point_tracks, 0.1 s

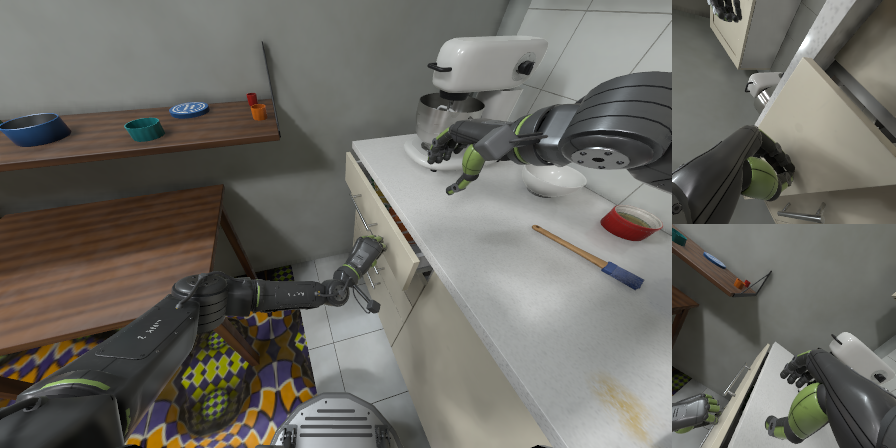R 201 -96 418, -9 43 90, -24 -88 40, 56, tips 15 11 124, 21 82 125, 4 82 125, -13 83 122, -28 85 109. L 144 79 705, 52 -5 85, -35 90 27, 0, tips 14 -40 123, 22 -49 124, 4 -51 125, -12 -51 122, -28 -53 110. Base. Head 0 45. Camera 1337, 0 -71 -71
0: (487.7, 116.6, 0.311)
1: (451.6, 188.4, 0.403)
2: (433.9, 156.2, 0.434)
3: (0.015, 0.011, 0.124)
4: (0.021, 0.082, 0.125)
5: (0.004, 0.082, 0.125)
6: (-0.013, 0.083, 0.122)
7: (-0.028, 0.085, 0.109)
10: (365.2, 254.6, 0.603)
11: (379.6, 250.9, 0.707)
12: (382.2, 245.4, 0.702)
13: (0.014, -0.040, 0.123)
14: (0.022, -0.049, 0.124)
15: (0.004, -0.051, 0.125)
16: (-0.012, -0.051, 0.122)
17: (-0.028, -0.053, 0.110)
base: (0.000, 0.000, 0.000)
head: (0.001, 0.786)

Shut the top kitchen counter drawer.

0: (487.6, 116.5, 0.311)
1: (451.6, 188.3, 0.403)
2: (433.9, 156.2, 0.434)
4: (0.021, 0.083, 0.125)
10: (370.7, 253.5, 0.606)
11: (384.2, 250.0, 0.710)
12: (386.8, 244.5, 0.705)
13: (0.014, -0.043, 0.122)
14: (0.022, -0.050, 0.125)
15: (0.004, -0.050, 0.124)
16: (-0.012, -0.052, 0.122)
